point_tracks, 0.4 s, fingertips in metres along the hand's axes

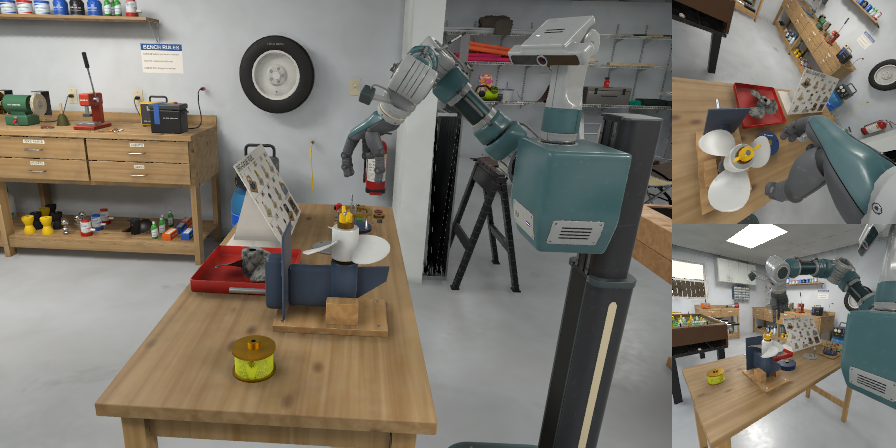R 59 -106 1038, -2 95 31, -66 -24 71, 72, tips 15 5 124, 24 89 126, 6 95 125, -10 40 65, -22 39 57. Camera 557, 3 -95 -31
0: (365.0, 115.2, 1.001)
1: (378.5, 176.6, 1.005)
2: (348.0, 169.3, 1.070)
3 thumb: (0.015, 0.005, 0.124)
4 index: (0.024, 0.089, 0.126)
5 middle: (0.006, 0.095, 0.125)
6 ring: (-0.010, 0.040, 0.065)
7 little: (-0.022, 0.039, 0.057)

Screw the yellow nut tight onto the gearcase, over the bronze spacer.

0: (390.1, 102.4, 1.019)
1: (408.0, 163.7, 1.015)
2: (368.2, 155.7, 1.097)
3 thumb: (0.015, -0.012, 0.123)
4 index: (0.024, 0.105, 0.125)
5 middle: (0.007, 0.106, 0.125)
6 ring: (-0.010, 0.040, 0.066)
7 little: (-0.022, 0.039, 0.059)
